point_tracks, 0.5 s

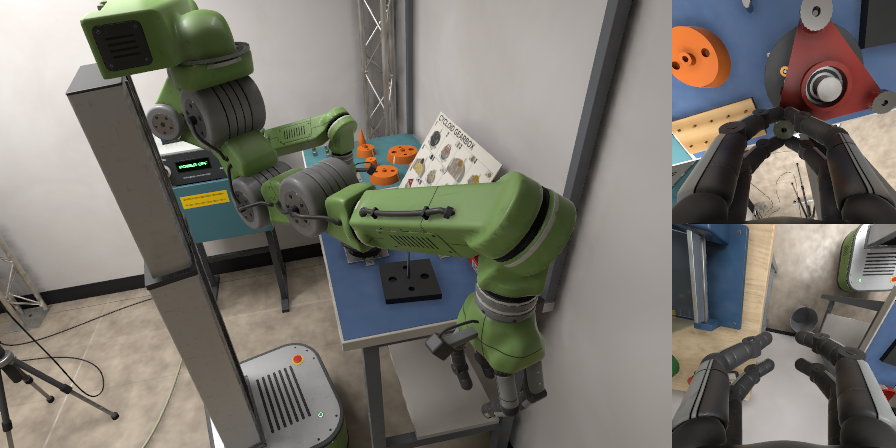R 192 206 519, 10 82 56, -38 -48 79, 25, tips 18 -20 146, 18 21 146, -18 21 146, -18 -20 147. L 34 -47 1214, 10 83 55, -16 56 -81, 0, tips 19 6 147, 18 -7 147, -18 -6 146, -18 8 146. Base. Camera 759, -11 -82 -56
0: (499.6, 321.3, 0.452)
1: (500.9, 402.0, 0.502)
2: (476.8, 373.7, 0.537)
3: (0.018, -0.020, 0.146)
4: (0.018, 0.021, 0.146)
5: (-0.018, 0.021, 0.146)
6: (-0.018, -0.020, 0.147)
10: (342.8, 170.1, 1.147)
11: (346.1, 208.7, 1.205)
12: (347.1, 205.1, 1.222)
13: (0.019, 0.006, 0.147)
14: (0.018, -0.007, 0.147)
15: (-0.018, -0.006, 0.146)
16: (-0.018, 0.008, 0.146)
base: (0.000, 0.000, 0.000)

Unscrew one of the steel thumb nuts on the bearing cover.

0: (499.8, 321.3, 0.452)
1: (500.9, 402.1, 0.502)
2: (476.9, 373.7, 0.537)
6: (-0.018, -0.020, 0.146)
10: (342.9, 170.2, 1.147)
11: (349.6, 207.6, 1.208)
12: (344.1, 205.9, 1.219)
13: (0.019, -0.003, 0.143)
14: (0.018, 0.007, 0.141)
15: (-0.018, 0.006, 0.142)
16: (-0.018, -0.004, 0.141)
